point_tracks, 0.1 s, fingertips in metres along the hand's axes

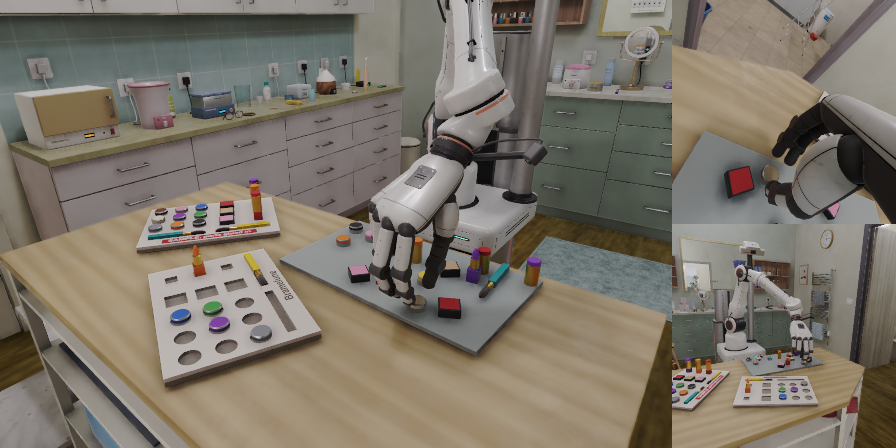R 124 92 686, 2 91 41, -81 26 -53, 34, tips 21 39 176, 34 95 178, 9 94 178, -14 57 94, -30 55 85. Base. Camera 421, -3 -91 -40
0: (419.8, 210.8, 0.637)
1: (427.6, 277.1, 0.700)
2: (402.8, 288.5, 0.671)
3 thumb: (0.021, 0.039, 0.176)
4 index: (0.034, 0.095, 0.178)
5 middle: (0.009, 0.094, 0.178)
6 ring: (-0.014, 0.057, 0.094)
7 little: (-0.030, 0.055, 0.085)
base: (0.000, 0.000, 0.000)

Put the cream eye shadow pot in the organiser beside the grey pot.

0: (420.3, 211.0, 0.637)
1: (428.7, 277.0, 0.700)
2: (404.1, 288.6, 0.672)
3 thumb: (0.022, 0.039, 0.176)
4 index: (0.034, 0.094, 0.178)
6 ring: (-0.014, 0.057, 0.093)
7 little: (-0.030, 0.056, 0.085)
